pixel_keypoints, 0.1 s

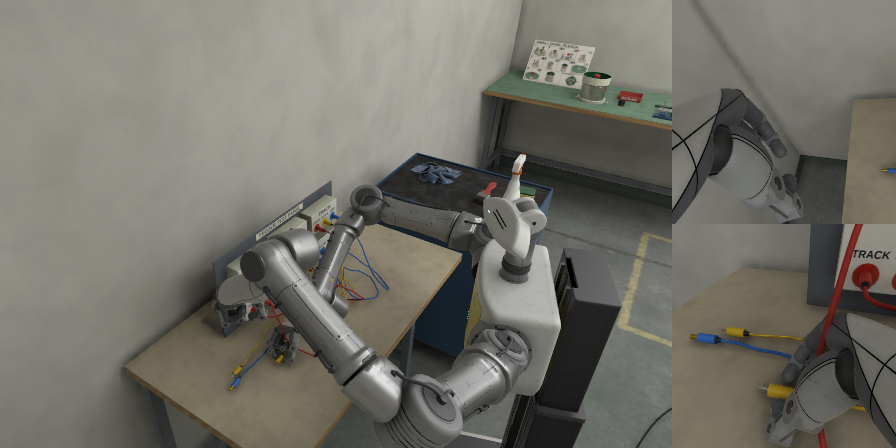R -170 406 1510, -30 95 1, -86 -27 42, 10, tips 17 32 122, 18 70 124, 7 46 80, -11 44 71. L -187 189 1010, -1 73 68, 100 -2 5, 10, tips 17 -32 122, 18 -70 124, 7 -47 80, -11 -43 71. Base. Camera 1171, 1 -84 -54

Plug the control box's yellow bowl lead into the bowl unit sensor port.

R455645502446704503440700500t500500500i500499500m500500500r500500500 L399581500412639500400639500t500500500i500500500m500500500r500500501 B500500500
